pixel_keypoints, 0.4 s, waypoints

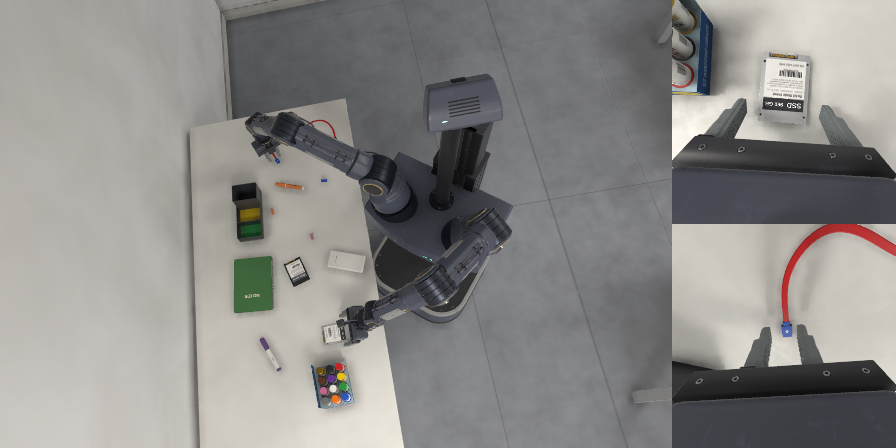R -256 -280 2127, 18 43 88, 85 -52 8, 32. L 33 377 1836, -41 40 82, -15 -92 37, 93. Base. Camera 2604, -13 -35 -93

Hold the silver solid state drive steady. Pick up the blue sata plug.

R431376508434406508445396508 L523646509506637507511679510 B500500500
